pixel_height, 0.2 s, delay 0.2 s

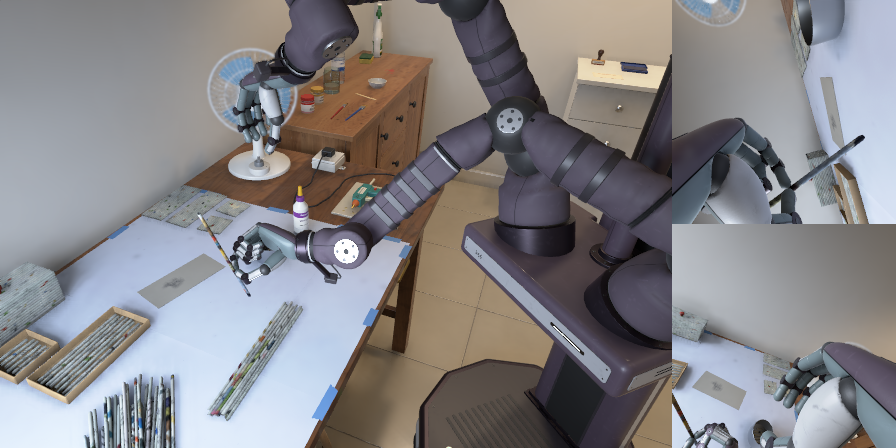R -128 338 765, -12 99 6, -70 -13 70, 34, tips 15 17 139, 21 67 140, 4 67 140, -12 67 136, -27 71 121. L -202 607 734, -85 35 -40, 48 16 -86, 0, tips 17 -32 122, 18 -48 123, 7 -36 73, -9 -33 63, -22 -33 57. Camera 739, 1 56 83, 100 -1 0

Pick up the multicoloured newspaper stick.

R240159391512486478501t500500500i500500500m500499500r500500500l500500500 L229265141495517533500t500497499i500503499m500501501r500500501l500500500
